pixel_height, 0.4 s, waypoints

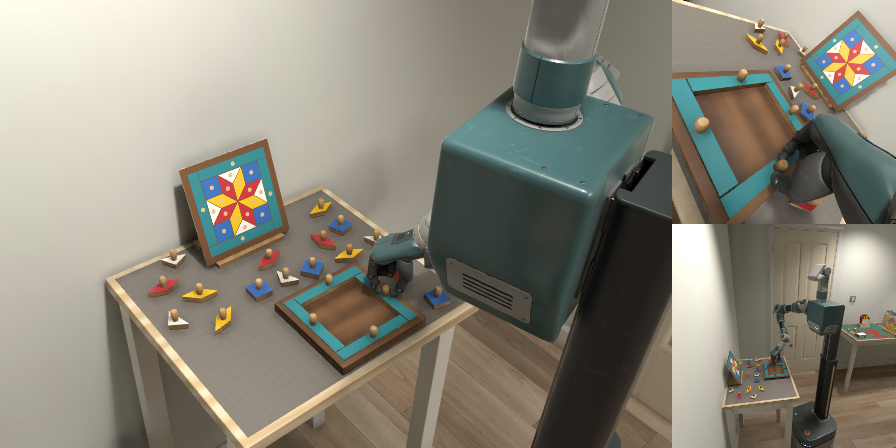R 124 886 968, -2 100 0, -94 -2 34, 6, tips 15 33 124, 15 63 126, 7 44 65, -10 41 58, -22 41 52. Camera 923, 2 61 80, 100 -3 0

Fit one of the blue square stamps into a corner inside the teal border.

R389277065500498500510t500493500i499506499m499500508r500500505l501497504
